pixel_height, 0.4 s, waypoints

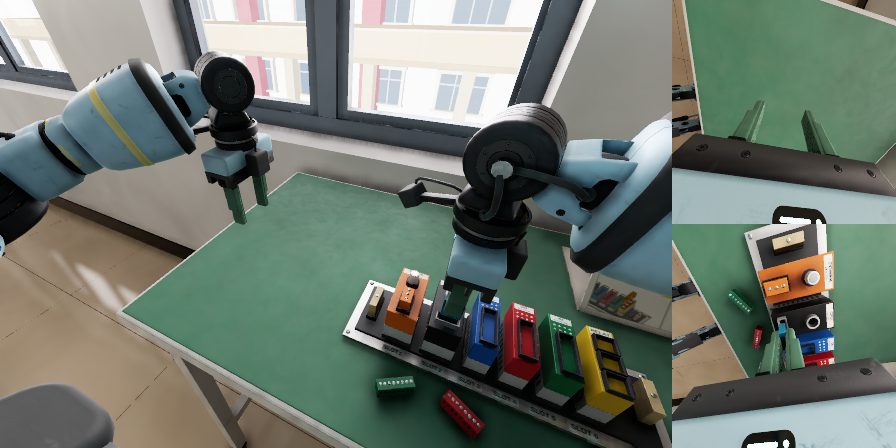R 156 309 240, 0 100 0, 43 0 90, 7. L -153 290 435, 0 100 1, 43 -1 90, 53. Base. Camera 437, 0 60 80, 100 0 0

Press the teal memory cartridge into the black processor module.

R452306119500501500494 L250206147
